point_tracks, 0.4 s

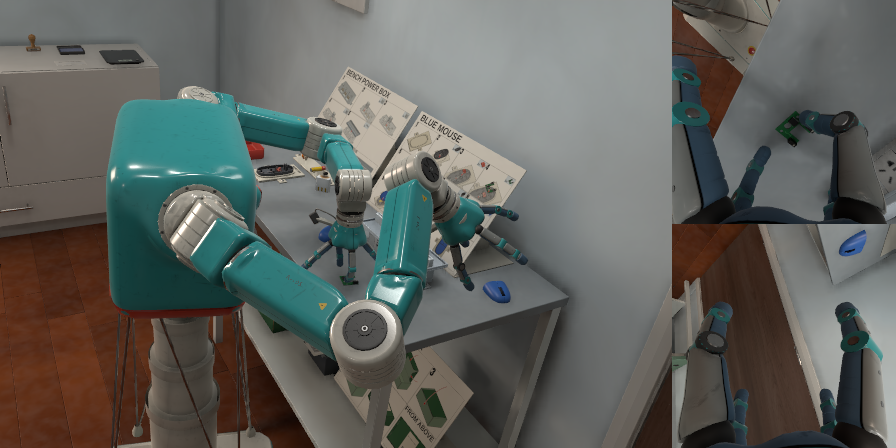R 269 45 1067, 69 55 46, 56 -82 14, 126, tips 0 -73 123, 72 0 123, 0 72 123, -72 0 123. L 18 104 1403, -9 87 49, -27 -49 83, 47, tips 0 30 123, 96 0 108, 0 -30 123, -93 0 111. Base. Camera 795, 10 -87 -48
0: (447.9, 210.2, 1.012)
1: (467.8, 284.2, 1.057)
2: (511.8, 214.8, 1.078)
3: (0.000, -0.073, 0.123)
4: (0.072, 0.000, 0.123)
5: (0.000, 0.072, 0.123)
6: (-0.072, 0.000, 0.123)
10: (348.1, 223.0, 1.344)
11: (338.9, 260.8, 1.430)
12: (347.2, 277.1, 1.375)
13: (0.000, 0.030, 0.123)
14: (0.096, 0.000, 0.108)
15: (0.000, -0.030, 0.123)
16: (-0.093, 0.000, 0.111)
base: (0.000, 0.000, 0.000)

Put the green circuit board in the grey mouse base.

0: (447.9, 210.1, 1.012)
1: (467.7, 284.2, 1.057)
2: (511.8, 214.8, 1.078)
10: (353.1, 227.4, 1.357)
11: (343.9, 265.1, 1.441)
12: (351.9, 280.3, 1.390)
13: (0.000, 0.027, 0.123)
14: (0.096, 0.000, 0.109)
15: (0.000, -0.026, 0.123)
16: (-0.096, 0.000, 0.108)
